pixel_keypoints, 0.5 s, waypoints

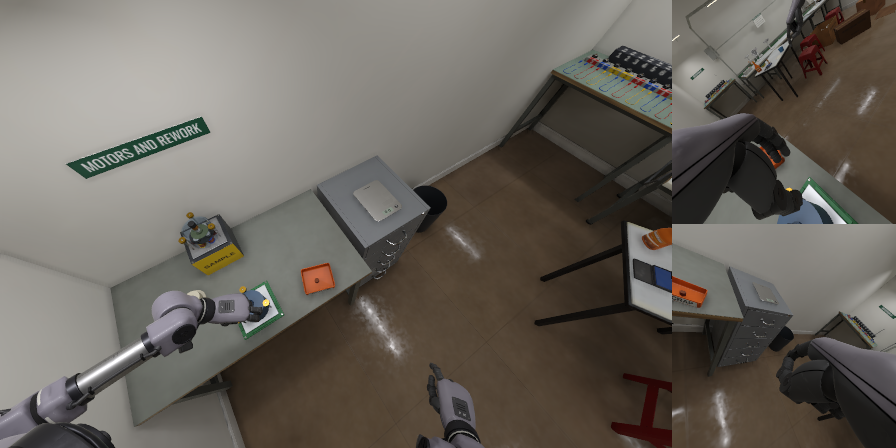R 261 452 632, 0 50 86, 31 -82 48, 0, tips 32 78 94, 26 110 121, 5 41 64, -11 37 59, -27 36 54. L -280 294 732, -1 50 87, -98 18 -11, 46, tips 14 -16 124, 23 -77 125, 5 -77 125, -11 -40 66, -27 -37 59. Base. Camera 1018, 0 -50 -87

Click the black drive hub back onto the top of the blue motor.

R615760500i500500500m500500500r500500500l500500500 L394633498400645499419639497t500500500i500500500m500500500r500500500l500500499 B500500500
